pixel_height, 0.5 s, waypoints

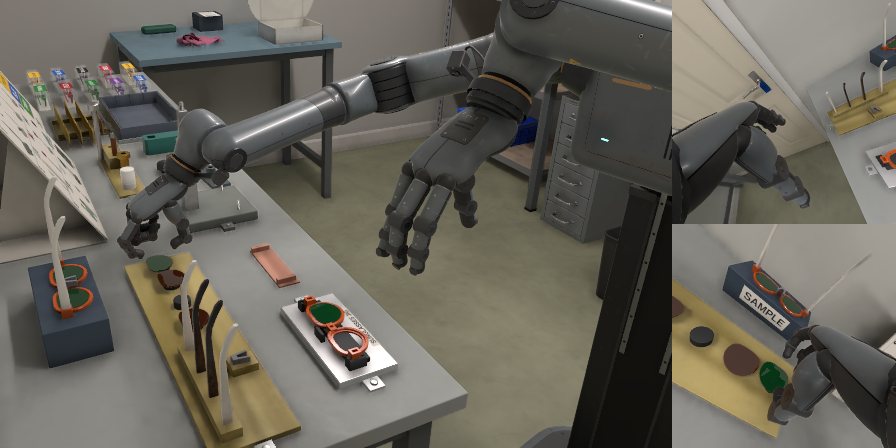R -300 573 994, -1 100 1, -89 0 -46, 29, tips 17 15 108, 27 78 109, 6 44 75, -13 40 66. L 109 326 616, 0 100 0, 76 0 65, 96, tips 17 13 122, 29 -106 123, 6 -107 125, -18 -107 121. Camera 618, 1 46 89, 100 -2 0

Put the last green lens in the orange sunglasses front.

R158261024500501499501t499500500i500500500m500500499r500500500 L432232292
